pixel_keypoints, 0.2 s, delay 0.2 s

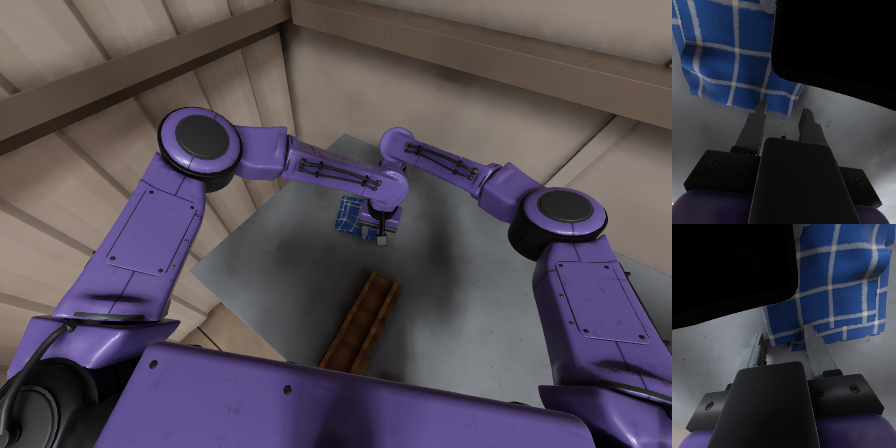R 142 -57 733, -3 63 78, -96 -24 16, 50. L 109 32 672, 1 53 85, 96 24 -16, 44. Base. Head 9 56. Camera 601, 0 -56 -83

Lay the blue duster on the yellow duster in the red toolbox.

R552428510556477509534469509 L543482512549523510526514510 B500500500 E500499
